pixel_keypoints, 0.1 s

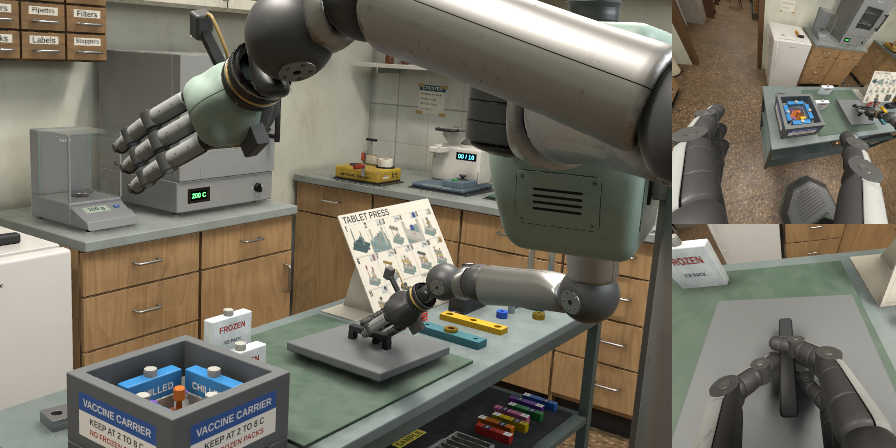R 77 236 1840, -62 51 60, 63 -13 76, 12, tips 0 -12 143, 23 -6 140, 0 18 146, -23 7 145. L -148 -78 887, -47 34 81, 80 -22 56, 126, tips 0 76 145, 23 -74 147, 0 -74 147, -23 -74 147. Base. Camera 678, 5 -98 -20

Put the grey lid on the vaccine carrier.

R570599494530639496536635492t500525486i500499499m500479492r500487494 L403311500419372500297407500 B500500500
